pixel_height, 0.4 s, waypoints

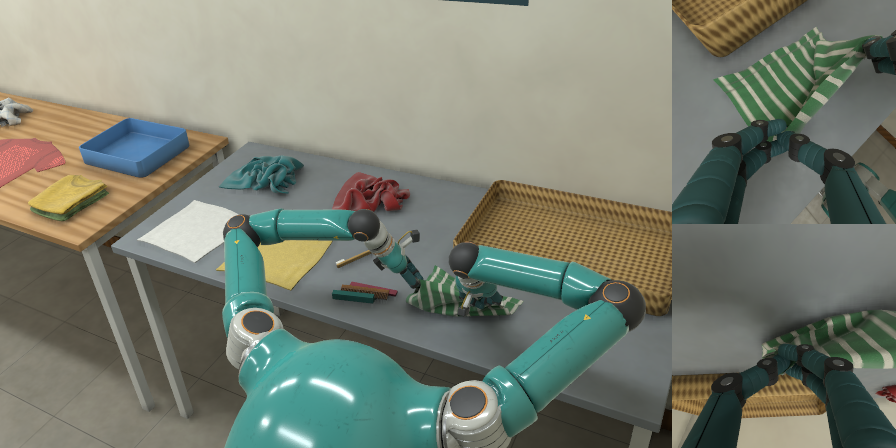R 239 1059 1189, 24 87 43, -87 0 50, 0, tips 0 -2 142, 12 2 143, -12 8 145. L 93 1058 1274, 49 86 14, 26 1 -96, 0, tips 0 1 142, 12 -6 145, -12 -2 144. Base. Camera 1153, -5 56 82, 100 10 0

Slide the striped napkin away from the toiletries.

R474325056491500505500t500516490i500489494m500484492 L408304057497500511500t500484491i500516492m500512494
